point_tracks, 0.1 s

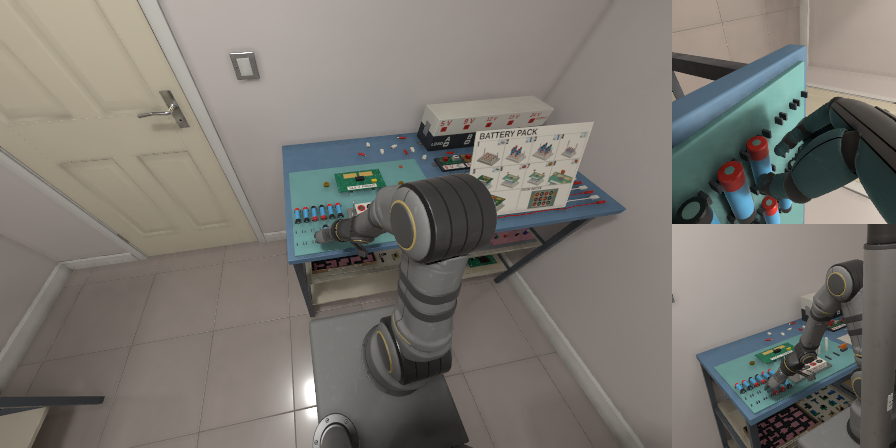R -31 33 751, 1 -9 100, -97 24 3, 12, tips 13 22 105, 13 57 106, 6 36 62. Base. Camera 651, 0 -61 -79
0: (323.5, 238.6, 0.631)
1: (330.3, 231.6, 0.750)
2: (320.9, 234.0, 0.751)
3: (0.013, 0.022, 0.105)
4: (0.013, 0.057, 0.106)
5: (0.006, 0.036, 0.062)
base: (0.000, 0.000, 0.000)

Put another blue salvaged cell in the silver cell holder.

0: (323.5, 241.1, 0.641)
1: (329.6, 234.0, 0.760)
2: (321.6, 236.0, 0.761)
3: (0.013, 0.027, 0.105)
4: (0.013, 0.053, 0.106)
